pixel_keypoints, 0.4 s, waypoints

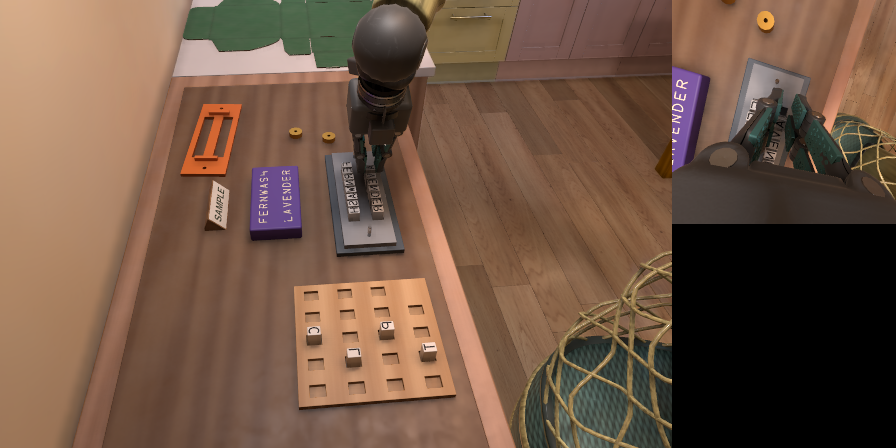R 53 -110 819, -5 44 90, 100 -6 8, 15. Camera 555, 1 -71 -70

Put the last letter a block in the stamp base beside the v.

R541324503523397503542395503
